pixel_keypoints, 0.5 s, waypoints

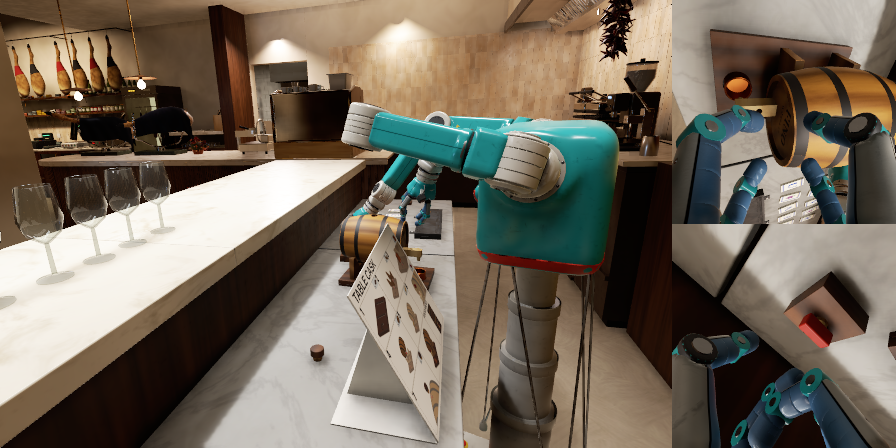R 52 44 1487, -57 73 37, -25 28 -93, 56, tips 0 -35 123, -17 0 79, 0 34 123, 10 0 102. L 226 -22 1169, -22 82 52, -84 11 -53, 46, tips 0 29 123, 30 0 123, 0 -29 123, -29 0 123. Base. Camera 555, -4 -96 -28

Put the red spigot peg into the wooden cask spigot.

R532502505515532500511541507t500500500i500500501m500500500r503500496 L587435500565489498583486502t500500500i501500500m500500500r499500500 B500500500
